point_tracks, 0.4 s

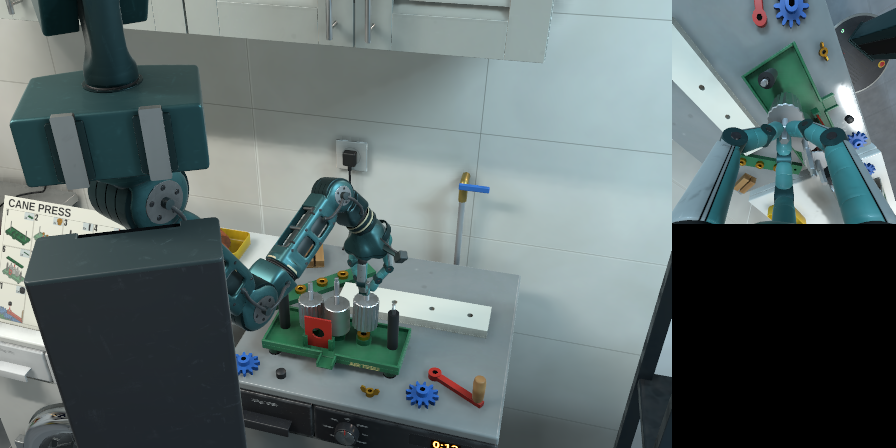R 66 130 1461, 1 85 53, -97 13 -18, 4, tips 0 -10 152, 10 6 152, -8 5 152. Base. Camera 1929, -2 -84 -54
0: (366.9, 237.3, 1.397)
1: (371.8, 284.1, 1.463)
2: (360.9, 285.8, 1.459)
3: (0.000, -0.010, 0.152)
4: (0.010, 0.006, 0.152)
5: (-0.008, 0.005, 0.152)
base: (0.000, 0.000, 0.000)

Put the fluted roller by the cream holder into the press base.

0: (365.7, 243.6, 1.404)
1: (370.0, 290.0, 1.469)
2: (360.6, 291.4, 1.466)
3: (-0.002, 0.006, 0.143)
4: (-0.004, 0.004, 0.145)
5: (0.014, -0.013, 0.132)
